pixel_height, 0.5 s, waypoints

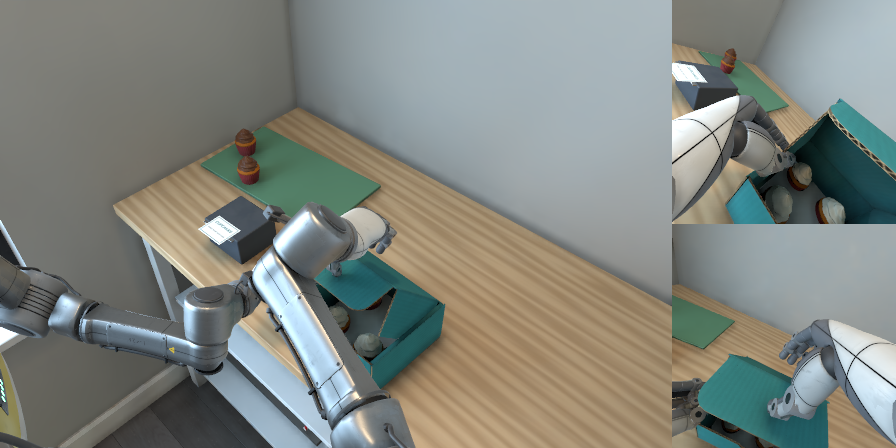R 3 704 696, -7 96 28, 71 -15 69, 63, tips 12 11 134, 25 90 135, 7 91 135, -11 91 131. L -69 829 761, 89 41 18, 21 -3 -98, 0, tips 17 -42 134, 17 -62 136, 7 -48 72, -11 -46 63. Base. Camera 966, -2 67 74, 100 3 0

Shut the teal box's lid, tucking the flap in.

R359267211495501506496t500503500i500498500m500499500r500498500 L313275138499500500500t499494499i501508497m500500500r500500500 B500500500
